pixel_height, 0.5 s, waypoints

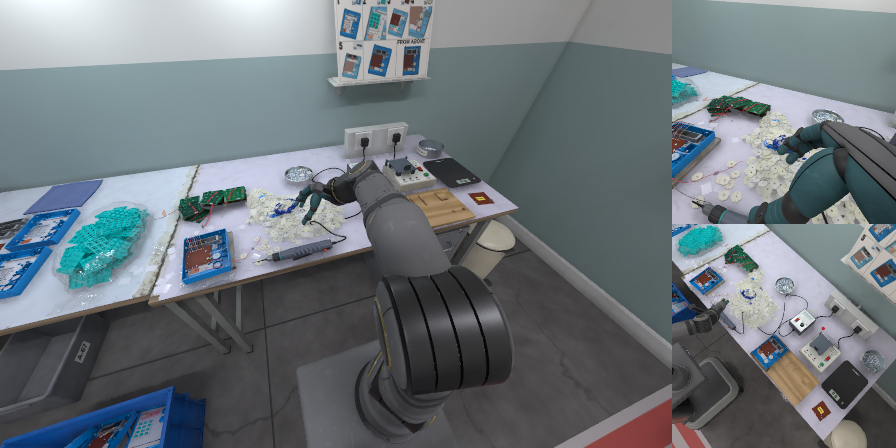R -89 397 443, -59 79 -18, -29 0 96, 58, tips 13 4 105, 21 74 105, 5 74 105. Base. Head -17 45. Camera 574, 0 71 71, 100 0 0

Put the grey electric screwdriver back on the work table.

R301205196503501491499t500500500i500500500m500500500 B500500500
